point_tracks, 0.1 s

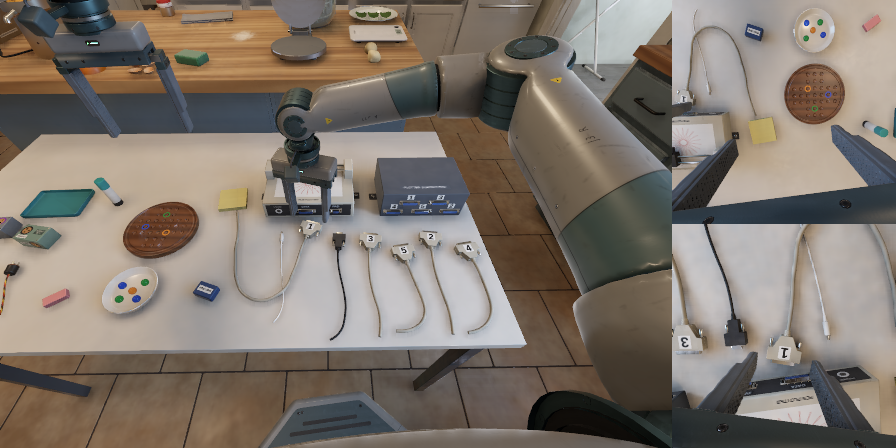R -65 -28 688, 0 63 78, -96 -22 18, 72. L -362 -189 543, 0 63 77, -99 9 -8, 128. Camera 581, 0 -63 -78
0: (304.5, 174.5, 0.595)
1: (326.5, 215.7, 0.680)
2: (291.3, 207.8, 0.696)
10: (111.2, 59.0, 0.450)
11: (109.5, 128.4, 0.538)
12: (188.6, 123.5, 0.549)

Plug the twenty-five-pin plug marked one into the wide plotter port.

0: (304.4, 178.3, 0.602)
1: (325.9, 218.7, 0.686)
2: (291.2, 210.4, 0.703)
